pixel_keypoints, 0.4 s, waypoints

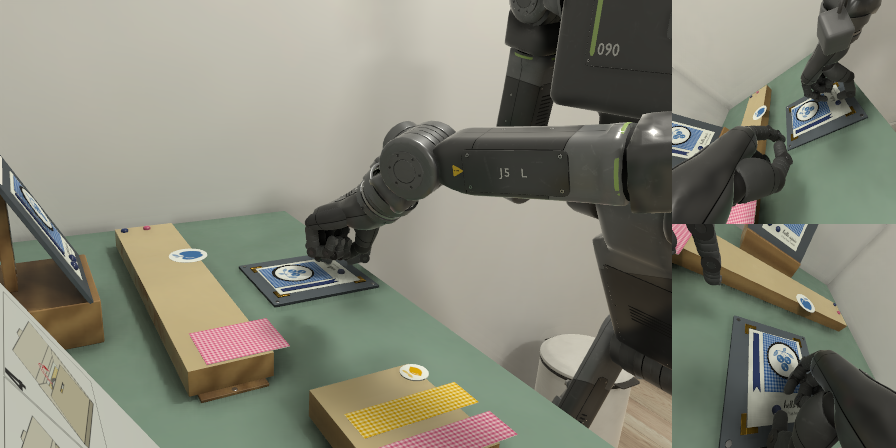R 5 68 995, -4 95 32, -100 -5 2, 11, tips 18 28 107, 18 65 108, 6 43 74, -10 40 66, -22 39 59. L 8 68 789, -12 91 40, 67 37 -64, 0, tips 33 -78 95, 28 -109 121, 5 -41 64, -10 -38 59, -22 -38 55. Base. Camera 402, 4 -95 -32

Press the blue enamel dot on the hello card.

R449410503459516503438514503t500500500i500500500m500500500r500500500l500500500 L532453635525569629516561627t500500500i500501500m500500500r500500500l500500500 B500500500
